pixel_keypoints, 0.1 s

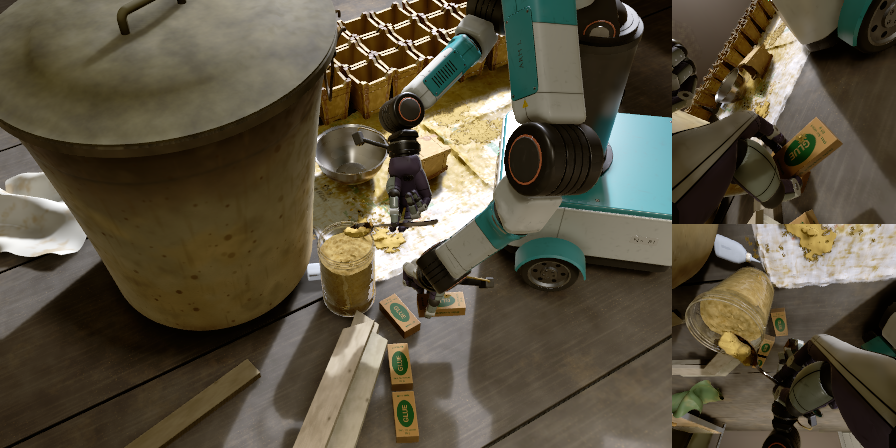R 115 0 1328, -19 77 -61, 35 63 69, 0, tips 15 41 121, 23 53 121, 6 55 123, -8 29 64, -17 31 56. L 180 154 1386, -7 77 63, 3 63 -77, 36, tips 15 -19 122, 24 -71 123, 6 -71 122, -8 -28 65, -16 -31 57. Camera 1204, -4 -69 -72

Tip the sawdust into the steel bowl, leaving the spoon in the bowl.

R564433496552496495556506494t502509497i498493498m500497499r500500499l500500501 L599547500591626504588603496t501490498i499508499m500504499r500500498l501500501
